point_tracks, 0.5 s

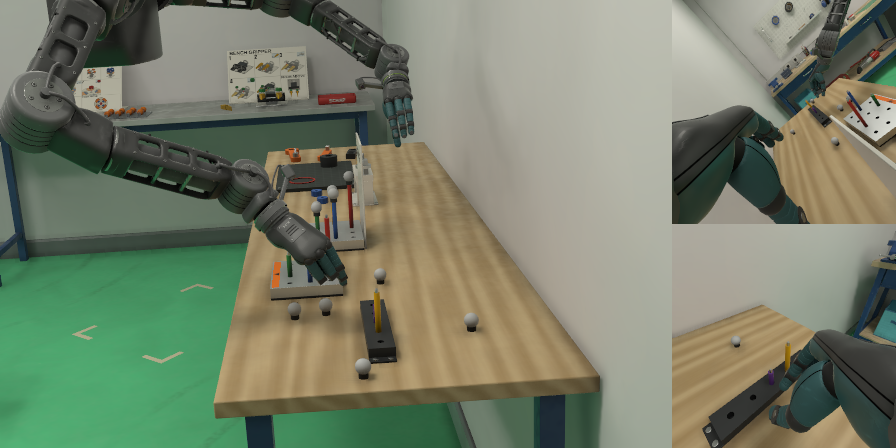R -1 90 1514, 48 72 50, 52 23 -82, 11, tips 15 29 124, 15 66 125, 6 43 74, -10 40 66. L 138 -192 1956, 14 99 -9, 5 8 100, 96, tips 15 12 123, 21 -106 124, 4 -106 125, -13 -107 122. Camera 585, -6 -96 -27
0: (300.0, 225.5, 1.453)
1: (330.1, 272.9, 1.526)
2: (339.4, 277.8, 1.501)
3: (0.015, 0.029, 0.124)
4: (0.015, 0.066, 0.125)
5: (0.006, 0.043, 0.074)
6: (-0.010, 0.040, 0.066)
10: (389.3, 84.3, 1.967)
11: (396.7, 141.2, 2.014)
12: (397.5, 131.9, 1.899)
13: (0.015, 0.012, 0.123)
14: (0.021, -0.106, 0.124)
15: (0.004, -0.106, 0.125)
16: (-0.013, -0.107, 0.122)

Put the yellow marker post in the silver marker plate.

0: (318.6, 239.0, 1.394)
1: (356.1, 291.0, 1.452)
2: (361.9, 296.8, 1.424)
3: (0.015, 0.028, 0.125)
5: (0.006, 0.043, 0.073)
6: (-0.010, 0.041, 0.065)
10: (389.4, 84.3, 1.967)
11: (396.8, 141.2, 2.014)
12: (397.6, 131.9, 1.899)
